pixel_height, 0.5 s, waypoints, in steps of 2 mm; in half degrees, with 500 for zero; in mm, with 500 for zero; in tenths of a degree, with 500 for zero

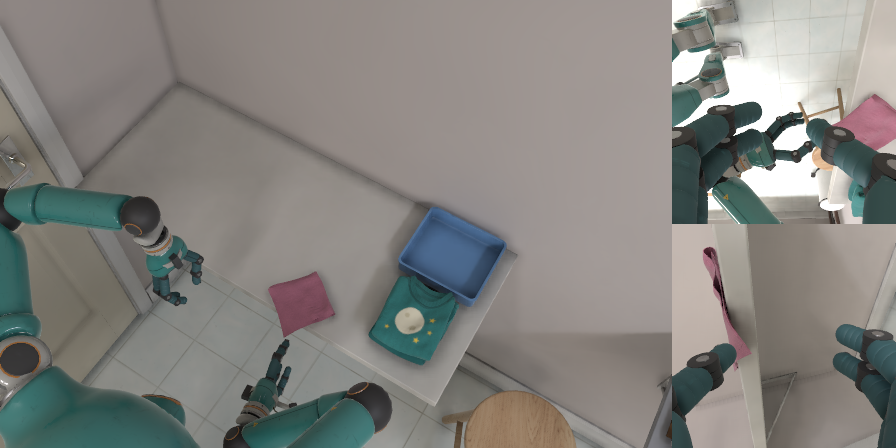R -113 1514 542, 32 32 89, -10 95 -30, 73, tips 0 -45 145, 12 46 146, -12 45 146. L -307 1310 624, 21 96 -17, 63 0 78, 32, tips 0 25 145, 12 -24 147, -12 -24 147. Base. Camera 2280, 0 86 51, 100 -1 0

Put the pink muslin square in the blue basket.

R284342393493501503475t500512500i500484500m500484500 L186287485500500500499t500500500i500500500m500500500
